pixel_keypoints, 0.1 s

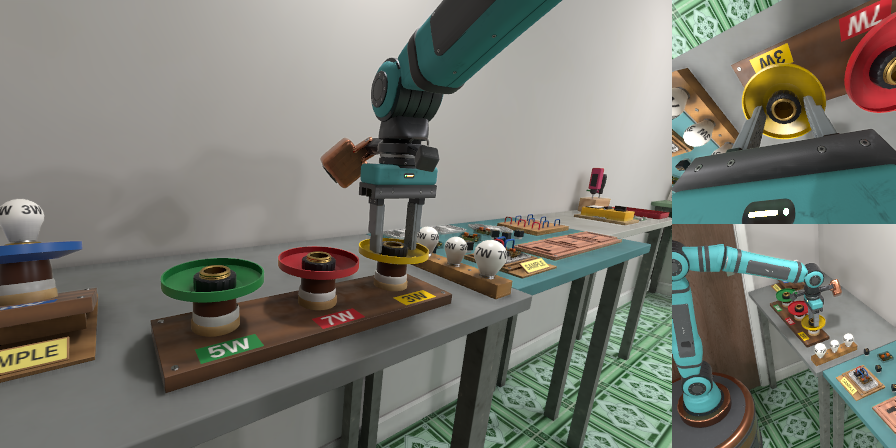R 91 29 529, -5 98 20, -90 5 -43, 54. Camera 978, 5 -98 -21

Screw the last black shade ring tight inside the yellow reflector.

R564410499565519527547533468
